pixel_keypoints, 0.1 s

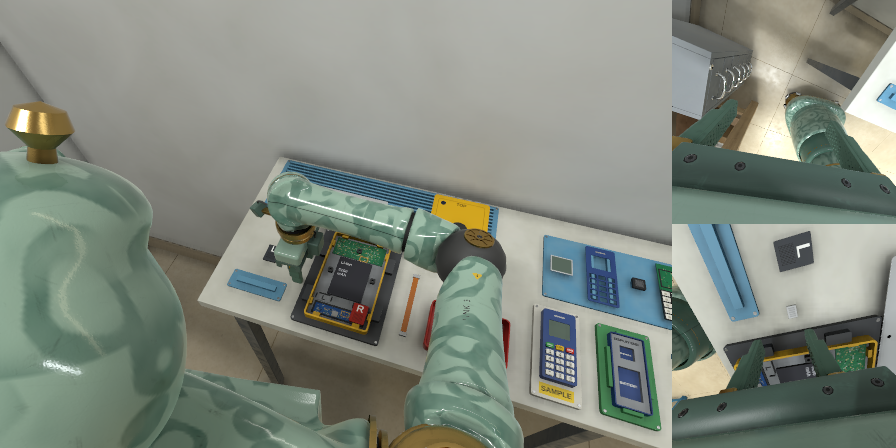R -68 84 805, 2 60 80, 31 -76 57, 51. L -430 50 735, 1 59 81, 99 11 -9, 110. Base. Camera 751, -1 -58 -81

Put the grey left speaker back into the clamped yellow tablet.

R443492532445564530457523528 L234480500302544500238532500 B500500500
